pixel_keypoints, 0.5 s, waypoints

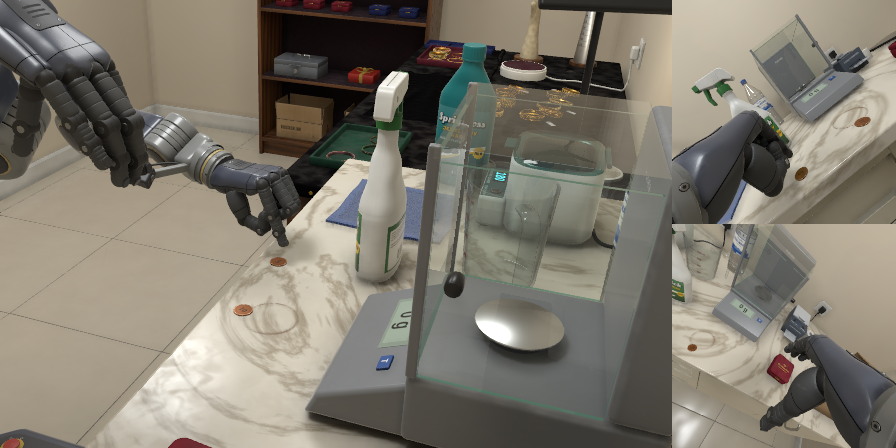R -222 -61 592, -4 89 45, 95 18 -27, 96, tips 15 -12 123, 21 106 124, 4 106 125, -13 107 122, -28 104 102. L -76 20 958, 50 87 4, -67 36 65, 0, tips 21 -44 80, 18 -48 125, 6 -44 75, -10 -40 66, -22 -38 59. Camera 488, 4 -89 -45

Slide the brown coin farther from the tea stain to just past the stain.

R225181501 L397407505435521506444514506t500500500i499500500m500500500r500500500l500500500
